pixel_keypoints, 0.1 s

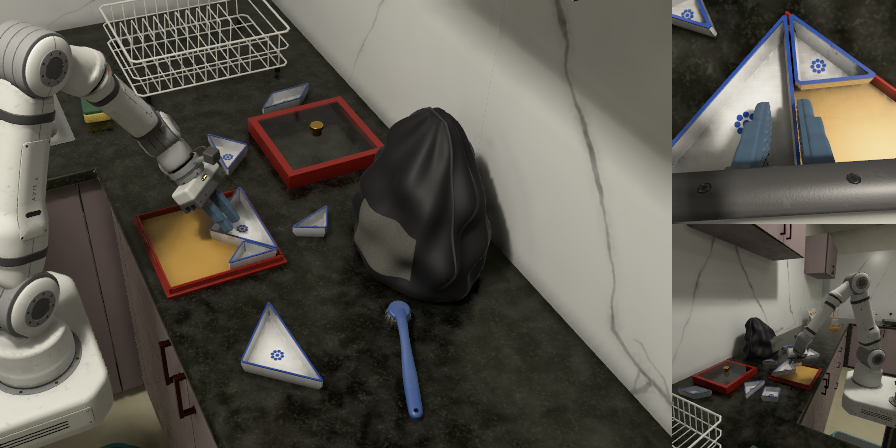R -212 -5 1669, 56 73 39, -35 63 -69, 20. Base. Camera 1166, 3 -75 -66

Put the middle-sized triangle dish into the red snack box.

R359390499397450506386469509 B500500500
